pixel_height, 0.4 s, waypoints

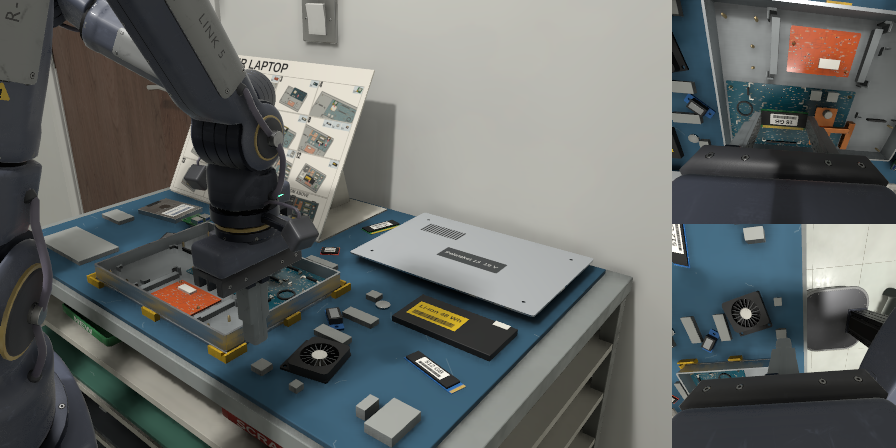R -96 368 577, 0 100 1, -66 1 -75, 0. L -121 375 774, 0 100 0, -76 0 65, 65. Base. Camera 431, -1 39 92, 100 2 0

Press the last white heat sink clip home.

R253329064500500500500 L254264045500500500495 B499500500
